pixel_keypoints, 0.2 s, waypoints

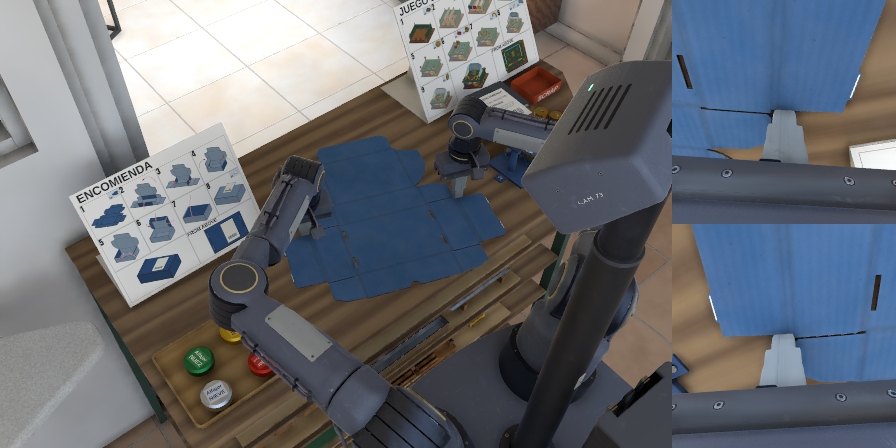R 281 -75 1558, 4 65 76, -96 24 -15, 0. L -71 12 1496, -3 47 88, -96 23 -15, 0. Base. Camera 1150, -3 -65 -76

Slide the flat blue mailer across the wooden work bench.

R621403496621456496610462494 L470492480463536479475530481 B500500500
